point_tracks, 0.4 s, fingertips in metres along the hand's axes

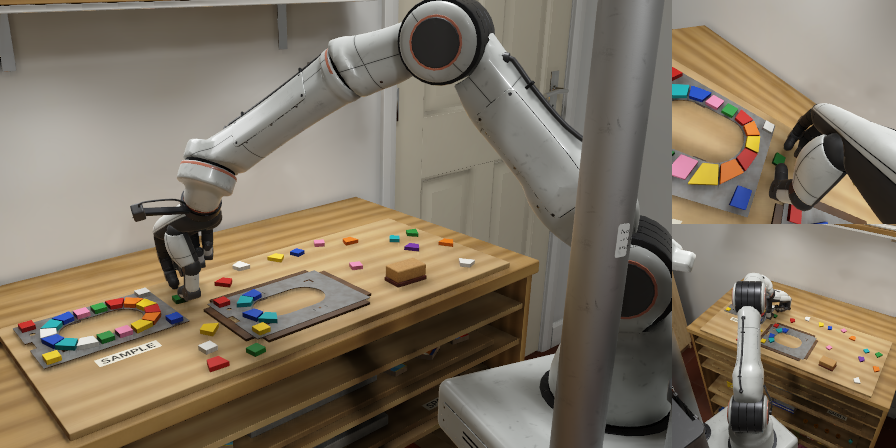R -277 124 1234, 1 94 33, -53 -28 80, 15, tips 24 41 154, 24 93 156, 9 61 105, -14 57 94, -30 55 85. Base. Camera 550, -1 -94 -33
0: (173.9, 229.4, 1.195)
1: (183.4, 296.1, 1.221)
2: (176.7, 289.2, 1.248)
3 thumb: (0.024, 0.041, 0.154)
4 index: (0.024, 0.093, 0.156)
5 middle: (0.009, 0.061, 0.105)
6 ring: (-0.014, 0.057, 0.094)
7 little: (-0.030, 0.055, 0.085)
base: (0.000, 0.000, 0.000)

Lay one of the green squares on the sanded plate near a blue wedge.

0: (174.5, 236.8, 1.198)
1: (183.9, 303.2, 1.224)
2: (177.4, 296.1, 1.252)
4 index: (0.024, 0.092, 0.156)
5 middle: (0.009, 0.062, 0.106)
6 ring: (-0.014, 0.058, 0.093)
